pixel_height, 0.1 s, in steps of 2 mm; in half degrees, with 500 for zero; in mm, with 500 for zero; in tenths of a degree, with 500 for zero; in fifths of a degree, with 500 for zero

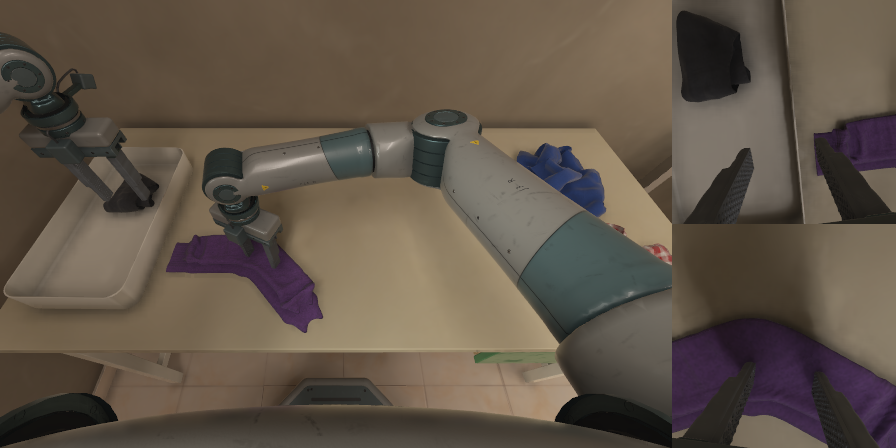R -169 596 325, 0 100 0, 90 -1 -43, 60. L -439 464 400, -1 100 0, 100 1 4, 66. Base. Head 0 55. Camera 1422, 0 82 57, 100 0 0

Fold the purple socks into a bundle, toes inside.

R261255413 B500500500 E501500
